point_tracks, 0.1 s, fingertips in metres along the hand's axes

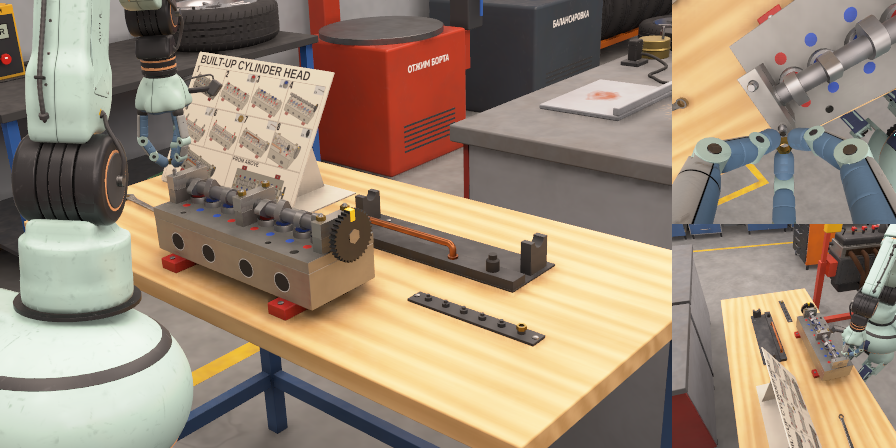R -288 -116 1577, 6 92 39, -26 39 -88, 9, tips 0 -12 146, 11 6 146, -11 7 146. Base. Camera 655, -6 -92 -38
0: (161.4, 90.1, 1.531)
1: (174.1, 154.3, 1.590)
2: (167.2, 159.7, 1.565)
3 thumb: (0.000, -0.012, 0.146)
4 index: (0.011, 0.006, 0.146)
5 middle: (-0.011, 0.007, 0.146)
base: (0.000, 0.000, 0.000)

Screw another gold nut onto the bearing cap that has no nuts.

0: (162.0, 91.7, 1.533)
1: (173.5, 156.6, 1.588)
2: (168.8, 160.3, 1.571)
3 thumb: (0.000, -0.008, 0.144)
4 index: (0.005, 0.003, 0.143)
5 middle: (-0.006, 0.004, 0.144)
